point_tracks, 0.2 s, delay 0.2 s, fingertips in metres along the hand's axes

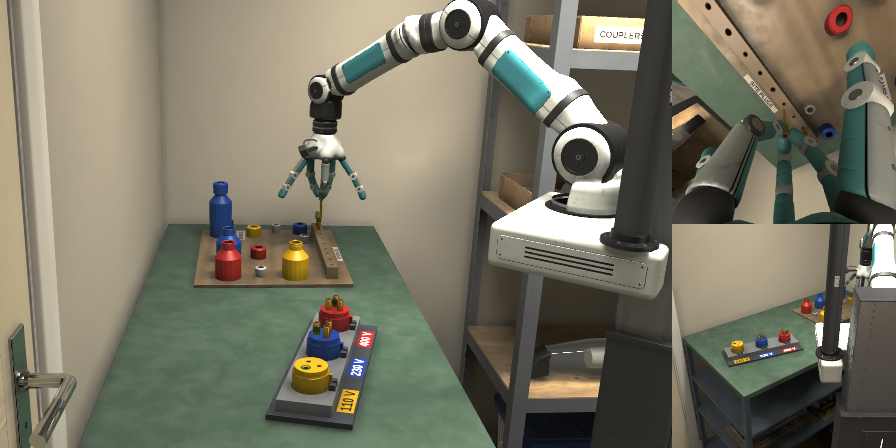R -35 -77 1812, -5 96 28, -14 -28 95, 4, tips 0 -9 145, 100 -33 140, 7 9 146, -6 9 146, -96 -31 142. Base. Camera 581, 4 -96 -27
0: (323.1, 143.6, 1.779)
1: (321.4, 193.0, 1.800)
2: (320.3, 190.6, 1.824)
3 thumb: (0.000, -0.009, 0.145)
4 index: (0.100, -0.033, 0.140)
5 middle: (0.007, 0.009, 0.146)
6 ring: (-0.006, 0.009, 0.146)
7 little: (-0.096, -0.031, 0.142)
base: (0.000, 0.000, 0.000)

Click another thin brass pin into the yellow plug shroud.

0: (323.2, 147.3, 1.661)
1: (322.3, 201.5, 1.670)
2: (320.0, 196.3, 1.717)
3 thumb: (0.000, 0.024, 0.114)
4 index: (0.093, -0.030, 0.144)
5 middle: (-0.012, -0.017, 0.118)
6 ring: (0.013, -0.018, 0.118)
7 little: (-0.092, -0.030, 0.144)
